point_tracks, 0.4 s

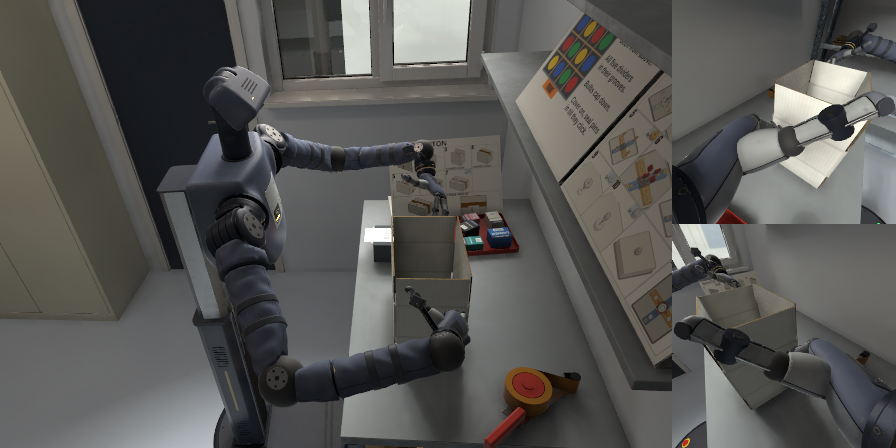R 220 240 1134, -30 30 90, 81 -42 41, 85, tips 122 4 33, 21 95 127, 3 113 124, -13 107 122, -29 103 103. L 261 -23 1500, -40 92 5, -69 -33 65, 85, tips 122 -4 33, 21 -101 126, 4 -107 125, -13 -107 122, -29 -103 103. Base. Camera 1095, -8 -82 -57
0: (457.7, 320.4, 1.025)
1: (413.4, 338.6, 1.112)
2: (446.3, 315.4, 1.155)
3: (0.122, 0.004, 0.033)
4: (0.021, 0.095, 0.127)
5: (0.003, 0.113, 0.124)
6: (-0.013, 0.107, 0.122)
7: (-0.029, 0.103, 0.103)
10: (436.4, 179.4, 1.494)
11: (407.0, 210.2, 1.534)
12: (434.6, 221.3, 1.466)
13: (0.122, -0.004, 0.033)
14: (0.021, -0.101, 0.126)
15: (0.004, -0.107, 0.125)
16: (-0.013, -0.107, 0.122)
17: (-0.029, -0.103, 0.103)
base: (0.000, 0.000, 0.000)

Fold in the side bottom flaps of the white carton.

0: (431.5, 308.1, 1.024)
1: (413.1, 342.7, 1.112)
2: (435.5, 305.4, 1.149)
3: (0.123, 0.004, 0.033)
4: (0.021, 0.097, 0.127)
7: (-0.028, 0.105, 0.102)
10: (419.4, 173.8, 1.478)
11: (407.4, 211.1, 1.543)
12: (426.8, 215.7, 1.448)
13: (0.123, -0.003, 0.034)
14: (0.021, -0.105, 0.124)
17: (-0.028, -0.104, 0.102)
